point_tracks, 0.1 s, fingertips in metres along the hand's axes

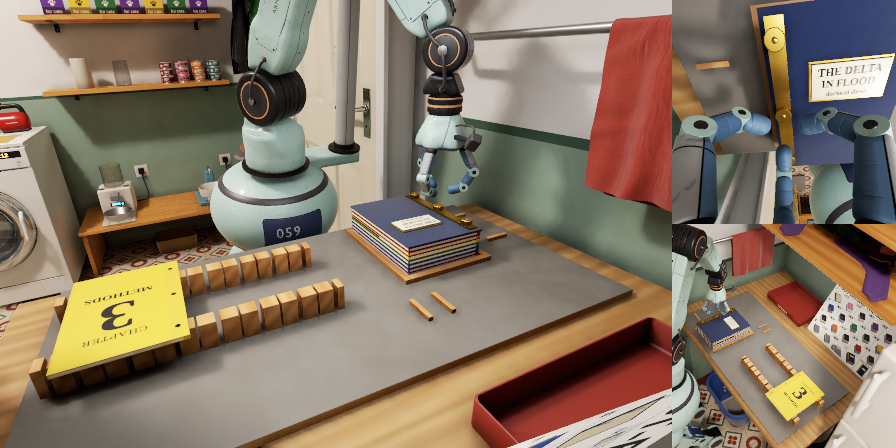R 197 -60 757, 4 91 41, -98 -5 20, 31, tips 0 -23 133, 21 12 133, -20 12 133. Base. Camera 363, -4 -92 -40
0: (442.1, 128.7, 0.708)
1: (451.4, 192.1, 0.752)
2: (423.9, 191.3, 0.762)
3 thumb: (0.000, -0.023, 0.133)
4 index: (0.021, 0.012, 0.133)
5 middle: (-0.020, 0.012, 0.133)
base: (0.000, 0.000, 0.000)

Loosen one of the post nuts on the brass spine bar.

0: (441.7, 132.7, 0.710)
1: (451.0, 195.7, 0.754)
2: (423.7, 194.9, 0.764)
3 thumb: (0.000, -0.024, 0.133)
4 index: (0.021, 0.012, 0.134)
5 middle: (-0.020, 0.011, 0.133)
